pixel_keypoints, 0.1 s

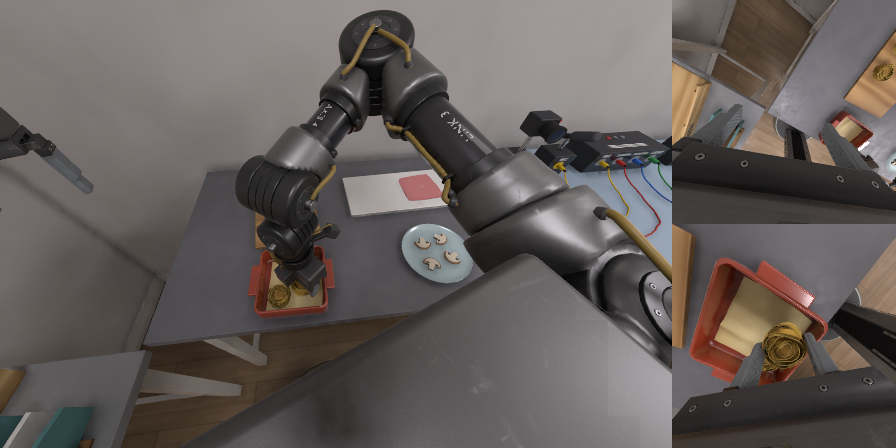R -75 135 516, 0 62 79, 77 50 -39, 55. L -470 -44 352, 0 62 78, 90 -35 27, 110. Base. Head -26 52. Camera 571, 0 -62 -78

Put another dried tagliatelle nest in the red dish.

R461552531457577522478604527 L117346499 B500500500
